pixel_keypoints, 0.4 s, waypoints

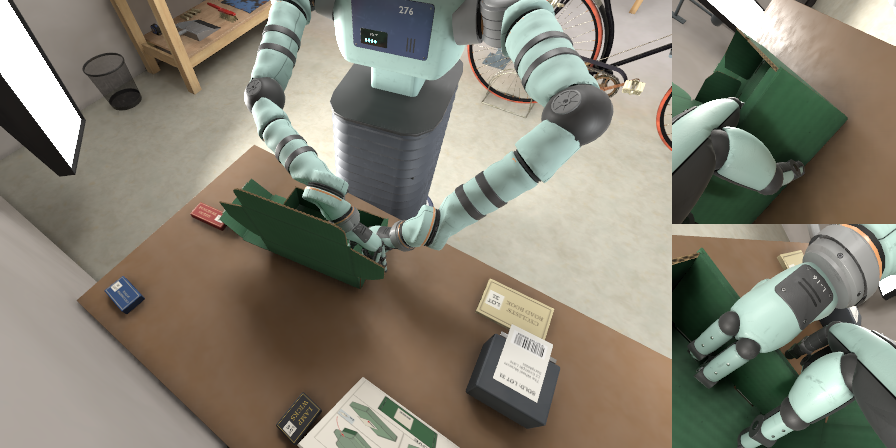R 67 82 790, -3 68 73, 89 35 -29, 55, tips 13 -7 104, 13 85 105, 5 36 57. L 96 66 849, -4 60 80, 89 39 -25, 3, tips 13 -32 103, 18 -48 103, 4 -48 103. Base. Camera 761, -5 -56 -83

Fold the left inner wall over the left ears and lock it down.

R532506521514550517541567521t501500500i500500500m501501509 L546500512541545512535541510t503474487i498514494m500505498 B500500500
